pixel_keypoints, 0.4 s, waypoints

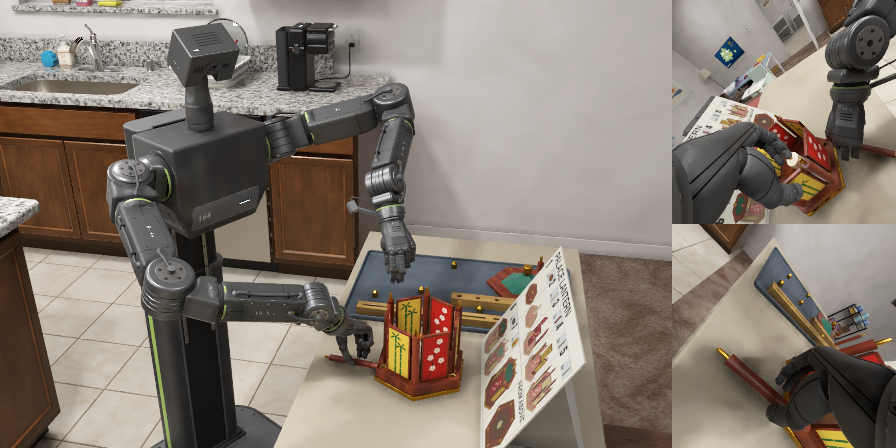R 45 293 1579, 21 94 28, 61 -35 71, 25, tips 13 21 104, 20 58 105, 5 58 105, -8 34 55, -18 33 50. L 123 109 1576, 1 90 43, -26 -41 87, 31, tips 12 -18 104, 20 -61 106, 5 -61 105, -8 -34 56, -18 -33 50. Base. Camera 979, -2 -90 -43

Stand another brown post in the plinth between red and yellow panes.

R508626500513707500525692500t500500500r500500500l500500501 L556499500550563502559582498t500500500i500501499m500501500l500500500 B500500500
